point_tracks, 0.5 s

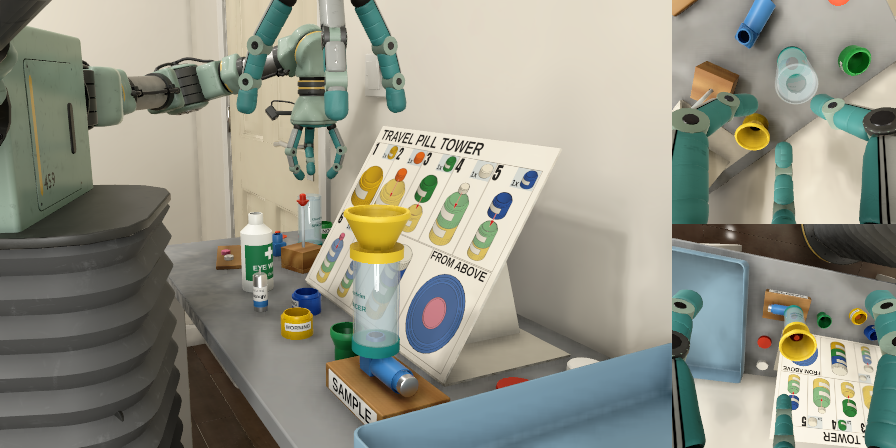R -8 -110 554, 0 98 22, -11 -22 97, 142, tips 0 -82 147, 71 41 147, -71 41 147. L -44 -107 1258, 1 97 22, -21 -22 95, 53, tips 0 35 146, 30 -17 147, -30 -17 146. Base. Camera 340, 0 -98 -22
0: (324.6, -45.7, 0.527)
1: (335.3, 102.0, 0.475)
2: (318.1, 97.0, 0.632)
3: (0.000, -0.082, 0.147)
4: (0.071, 0.041, 0.147)
5: (-0.071, 0.041, 0.147)
10: (312.2, 109.5, 1.231)
11: (309.9, 167.5, 1.293)
12: (316.4, 172.5, 1.223)
13: (0.000, 0.035, 0.146)
14: (0.030, -0.017, 0.147)
15: (-0.030, -0.017, 0.146)
base: (0.000, 0.000, 0.000)

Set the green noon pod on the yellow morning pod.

0: (326.5, -44.7, 0.528)
1: (337.2, 102.9, 0.475)
2: (319.6, 97.7, 0.633)
10: (316.5, 110.3, 1.277)
11: (314.0, 166.3, 1.339)
12: (320.5, 171.1, 1.269)
15: (-0.030, -0.018, 0.147)
